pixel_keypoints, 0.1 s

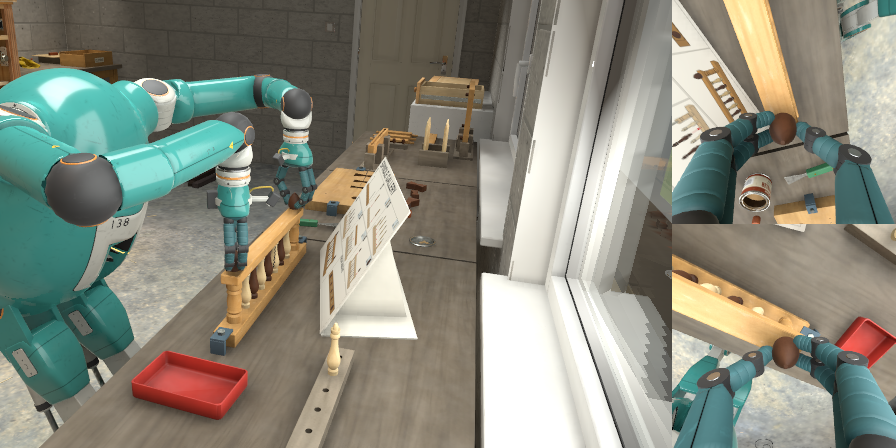R -190 64 1059, -6 94 35, 28 35 -90, 20, tips 0 -19 145, 12 18 147, -12 18 146. L -103 -59 1407, -5 94 35, -84 -23 49, 20, tips 0 20 145, 12 -18 147, -12 -17 146. Base. Camera 594, 6 -94 -35

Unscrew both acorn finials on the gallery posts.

R397457499393547490401553508t500516494i500488496m500489496 L459391499452462492462463506t500488496i500510497m500507498 B500500500
